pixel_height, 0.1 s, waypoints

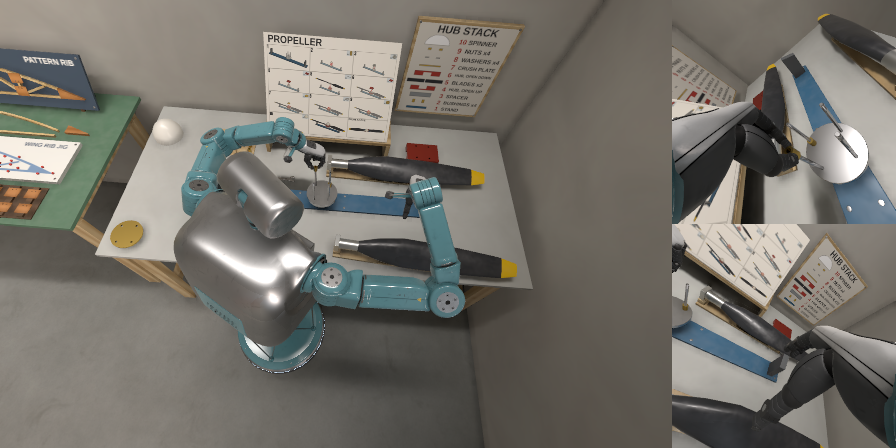R 270 845 545, 0 100 0, 32 0 95, 96, tips 15 -12 123, 21 106 124, 4 106 125. L -39 998 794, 0 100 0, -98 0 -20, 3, tips 16 -34 124, 16 -59 125, 7 -45 63. Base. Camera 1199, 4 88 47, 100 -4 0

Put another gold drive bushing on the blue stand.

R408199355500501500500 L315170171471500494497t502489496i502509497m500500500 B500500500
